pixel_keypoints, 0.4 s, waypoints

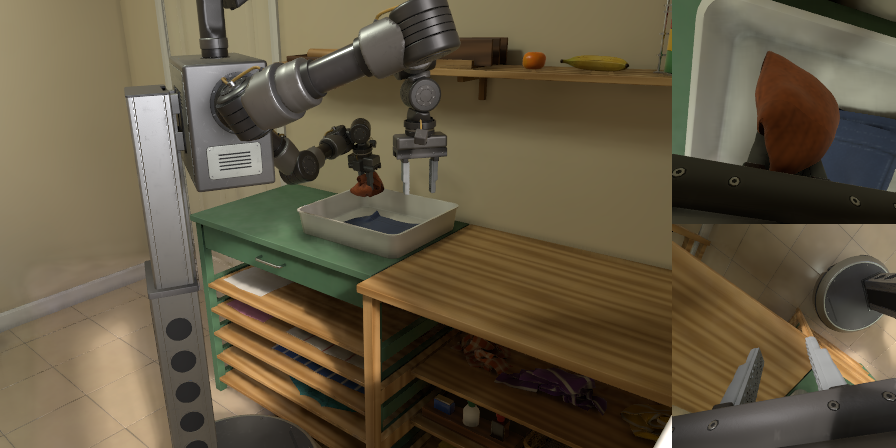R 187 -81 1309, 4 94 34, -99 8 -10, 48. L 110 -131 2072, 13 89 44, 75 20 -62, 20. Base. Camera 704, -4 -94 -34

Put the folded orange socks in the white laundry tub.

R582366500 L536413490543462491536460488 B500500500
